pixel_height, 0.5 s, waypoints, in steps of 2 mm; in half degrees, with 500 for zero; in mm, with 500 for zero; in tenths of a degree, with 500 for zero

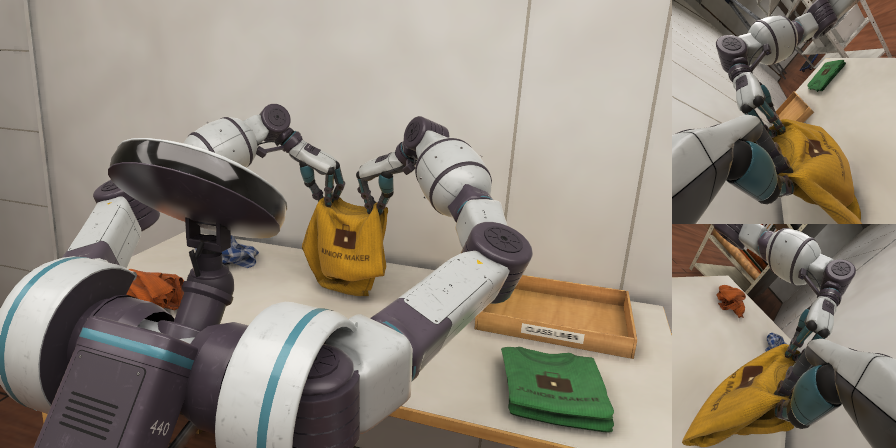R 111 428 1543, 1 95 31, -89 -13 44, 0, tips 20 44 154, 31 63 155, 5 64 154. L -14 426 1599, 22 95 22, -93 13 35, 0, tips 21 -43 155, 29 -63 155, 5 -63 155. Base. Camera 1487, 1 30 96, 100 -3 0

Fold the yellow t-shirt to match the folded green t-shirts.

R388220514490500506500t504523492i498486494m501494497 L340213514489500504500t502476492i499516494m501506497 B500500500
